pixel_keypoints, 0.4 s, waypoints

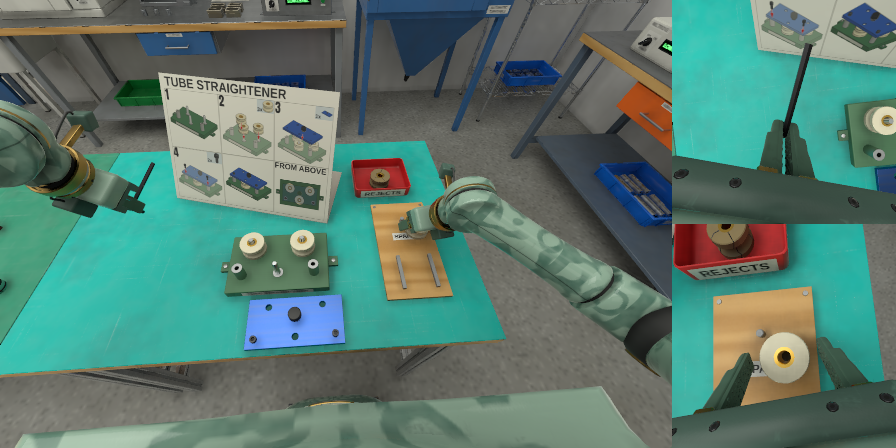R 198 -2 636, -9 13 99, 98 -17 12, 75. L -372 -35 490, -3 25 97, 96 29 -4, 5. Base. Head -4 54. Camera 555, 0 -59 -81

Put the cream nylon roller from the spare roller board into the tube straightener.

R604493522562508518598498518 L238431500303473501292468500 B500500500
